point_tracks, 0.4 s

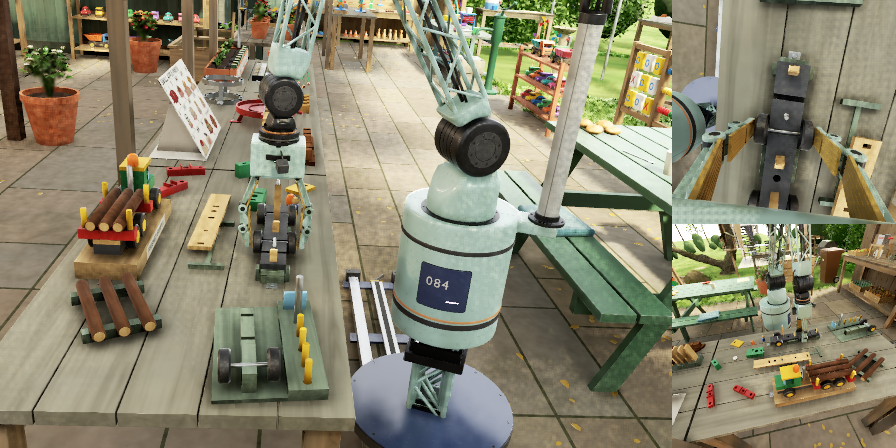R -143 33 1449, -8 91 40, -100 -5 -9, 112. Base. Camera 667, 7 -91 -40
0: (275.9, 189.1, 1.401)
1: (302.0, 238.1, 1.455)
2: (245.6, 235.7, 1.443)
base: (0.000, 0.000, 0.000)

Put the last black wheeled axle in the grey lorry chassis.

0: (276.5, 174.9, 1.386)
1: (302.8, 225.1, 1.439)
2: (245.7, 222.4, 1.428)
